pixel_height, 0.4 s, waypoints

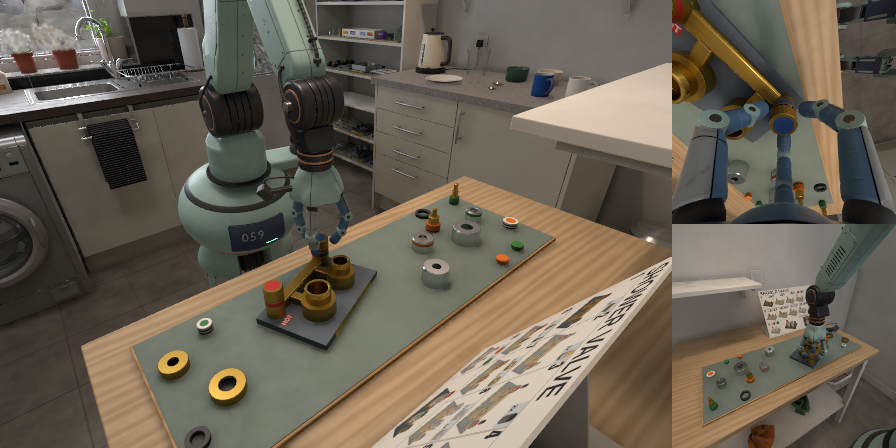R -40 391 600, -1 100 1, 18 0 98, 40, tips 0 -28 147, 24 14 146, -24 14 146. Base. Camera 469, -1 51 86, 100 2 0

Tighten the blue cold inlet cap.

R318239078500440500491t500505500i496498500m504498500 B500500500
